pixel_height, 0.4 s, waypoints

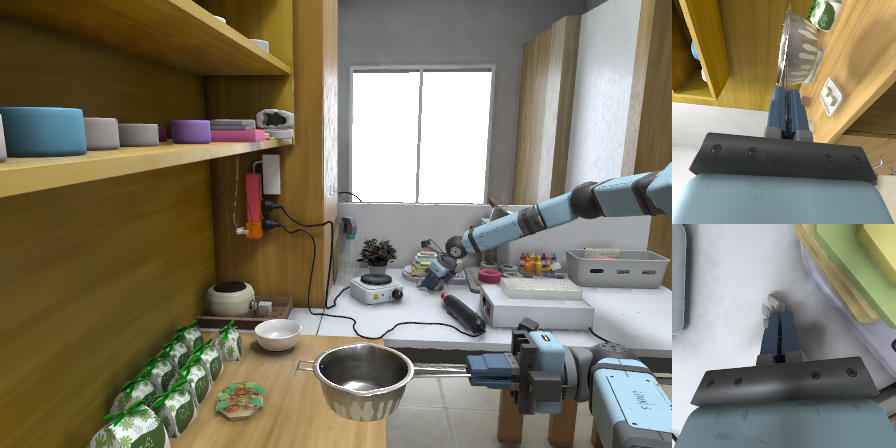R 315 517 1528, -43 83 35, 65 1 76, 2. L 191 321 587, -100 3 9, 3 100 0, 4. Camera 535, 0 20 98, 100 0 0

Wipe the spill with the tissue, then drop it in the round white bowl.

R426283016500501498498 L477368215500500501496
